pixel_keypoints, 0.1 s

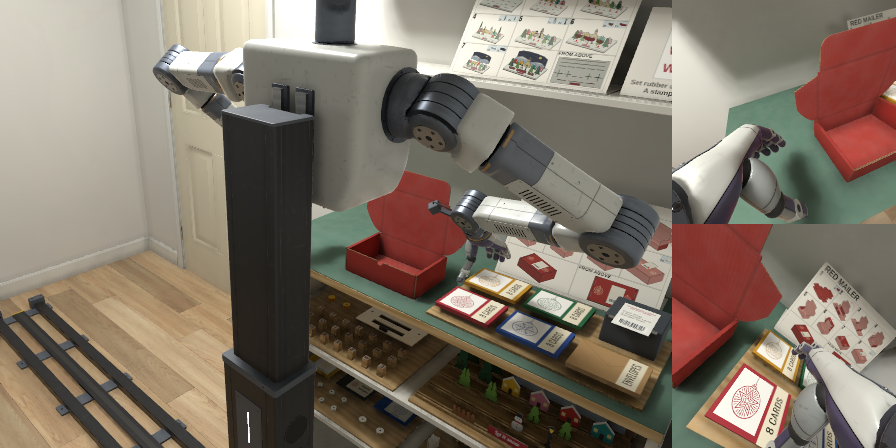R 343 116 1283, -3 91 40, 66 -29 69, 96, tips 15 -36 107, 21 128 109, 4 129 109, -13 127 107, -30 120 89. L -49 -47 1556, 28 95 11, -66 28 -70, 83, tips 15 2 124, 21 -96 126, 4 -96 126, -13 -97 121, -27 -94 107. Base. Camera 1590, 4 -92 -40

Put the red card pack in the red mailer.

R645503501t500502502i500498501m500496503r500499502l500500499 L471417500472481502493470498t500500500i500500500m500500500r500501500l500500500 B500500500
